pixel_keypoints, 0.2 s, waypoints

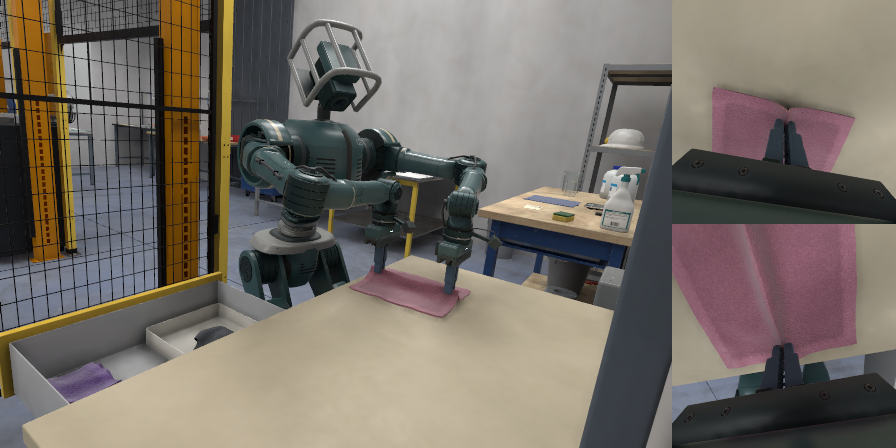R 117 118 1141, -7 97 24, -58 15 -80, 4. L 279 157 1039, -8 97 24, -57 15 -80, 4. Base. Camera 568, 8 -97 -24

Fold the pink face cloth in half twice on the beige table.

R547488498544552495541554500 L620512496611584499613581493 B500500500
